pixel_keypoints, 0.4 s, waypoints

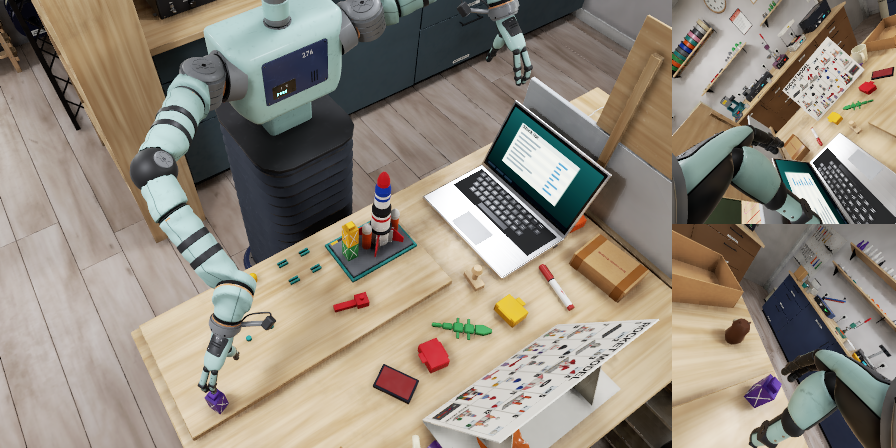R -236 312 1182, 0 61 79, -50 68 -53, 71, tips 13 -3 105, 18 81 105, 4 81 106. L 381 -350 1272, 2 60 80, -56 -66 50, 81, tips 13 10 103, 18 -89 104, 3 -90 105. Base. Camera 1254, -2 -60 -80

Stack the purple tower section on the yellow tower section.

R364709491387722489361771492t500500500i500500500m500500500 L679198500 B500500500
